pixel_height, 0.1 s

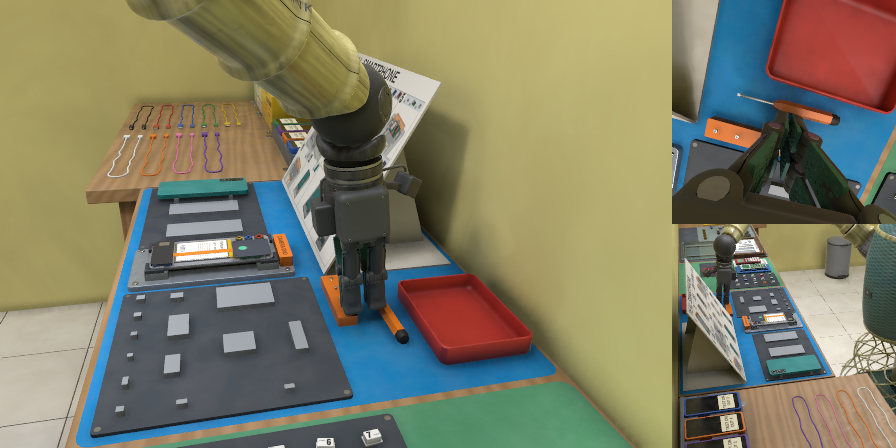R 38 330 556, 10 99 3, 24 1 -97, 3. Camera 359, 1 39 92, 100 -2 0

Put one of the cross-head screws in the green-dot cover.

R362291034500500500497
